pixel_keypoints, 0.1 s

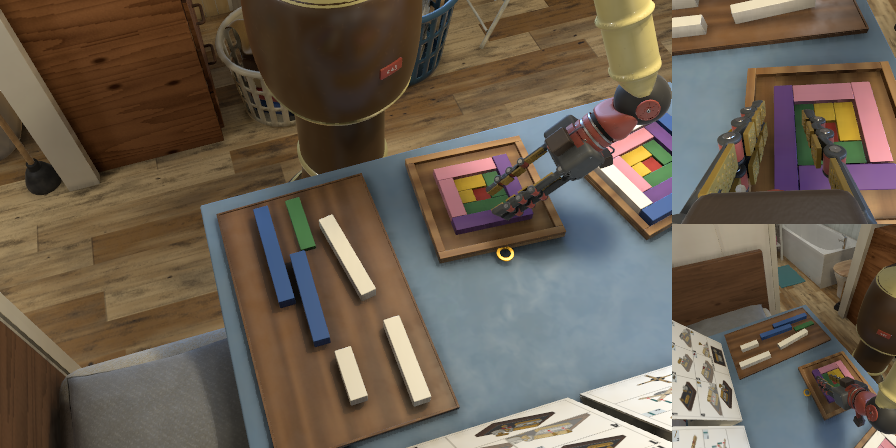R 299 -48 1164, -65 54 54, -21 -81 55, 40. Camera 1046, -6 -55 -84

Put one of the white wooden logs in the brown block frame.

R721400495671481495659438497
